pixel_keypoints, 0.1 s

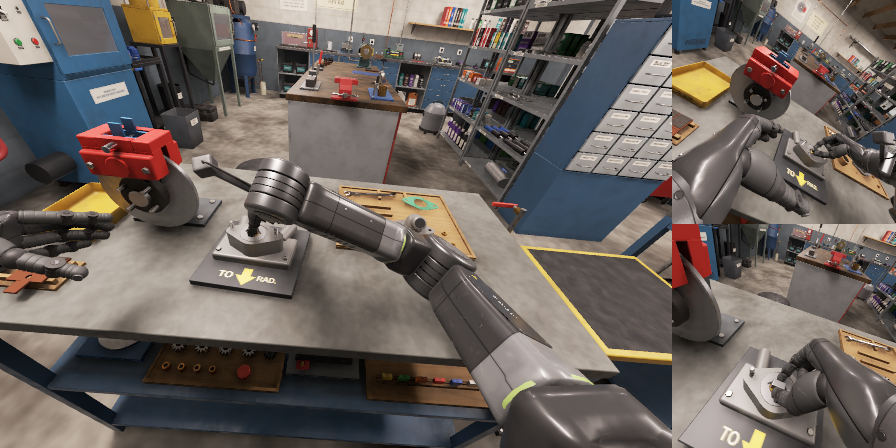R -171 7 518, -47 63 62, 9 -66 74, 3, tips 16 34 124, 17 59 126, 7 45 63, -10 43 56, -22 42 51. L -328 26 328, 82 13 56, 43 52 -74, 96, tips 15 12 123, 21 -106 124, 4 -106 125, -13 -107 122, -28 -104 102. Base. Head -26 28. Camera 438, 9 -78 -62

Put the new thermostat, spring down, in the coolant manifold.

R436441500416511496420497505t500495500i500505500m500500501r500500501l500500500 L119513500239570500267494500 B500500500
